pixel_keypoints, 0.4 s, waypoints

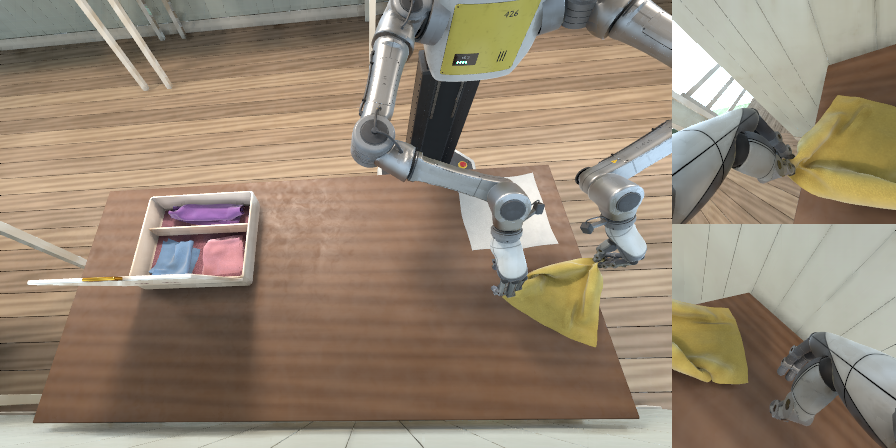R 432 136 870, 8 44 89, 15 88 -45, 38, tips 14 24 134, 25 78 135, 7 78 135, -11 79 132. L 720 100 900, 9 43 90, -68 -63 37, 0, tips 17 -42 136, 25 -55 136, 5 -52 136, -11 -52 132. Base. Camera 999, -9 -44 -89

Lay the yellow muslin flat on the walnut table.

R681553500659563498666590502t500500500i500500500m500500500r500500500 L792515510758539509765546509t503474489i497514494m500508496r500499500
